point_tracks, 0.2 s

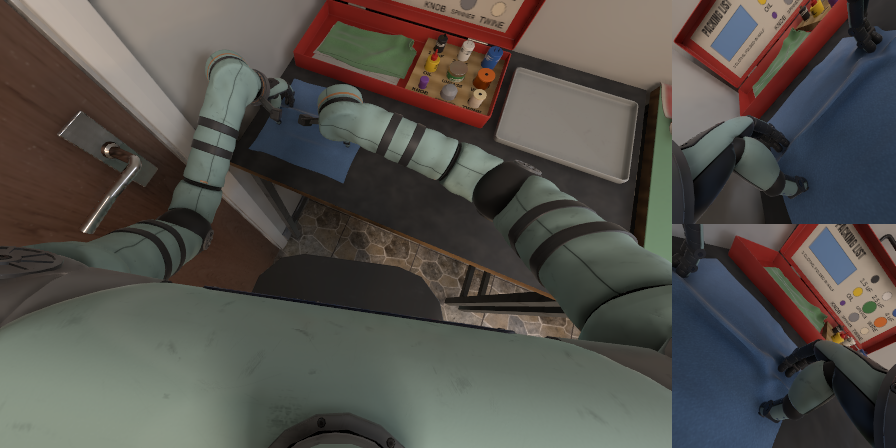R 41 -221 630, 2 30 95, 42 -87 26, 45, tips 13 9 105, 18 66 105, 3 69 105. L -131 -285 653, 2 30 95, -41 87 -26, 46, tips 13 -10 105, 18 -68 105, 4 -70 105. Base. Head 8 66. Camera 548, -2 -30 -95
0: (354.3, 94.2, 0.515)
1: (346.4, 142.8, 0.621)
2: (357.0, 121.9, 0.638)
3: (0.013, 0.009, 0.105)
4: (0.018, 0.066, 0.105)
5: (0.003, 0.069, 0.105)
10: (271.2, 69.3, 0.538)
11: (276.9, 120.4, 0.644)
12: (289.1, 100.6, 0.662)
13: (0.013, -0.010, 0.105)
14: (0.018, -0.068, 0.105)
15: (0.004, -0.070, 0.105)
base: (0.000, 0.000, 0.000)
head: (0.140, 1.152)

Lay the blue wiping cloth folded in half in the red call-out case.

0: (354.0, 95.6, 0.519)
1: (347.5, 141.2, 0.627)
2: (355.5, 125.5, 0.640)
3: (0.013, 0.013, 0.105)
4: (0.018, 0.061, 0.105)
5: (0.003, 0.068, 0.105)
10: (271.5, 70.6, 0.542)
11: (281.4, 114.3, 0.654)
12: (285.1, 108.4, 0.659)
13: (0.016, -0.044, 0.095)
14: (0.017, -0.046, 0.100)
15: (0.004, -0.055, 0.102)
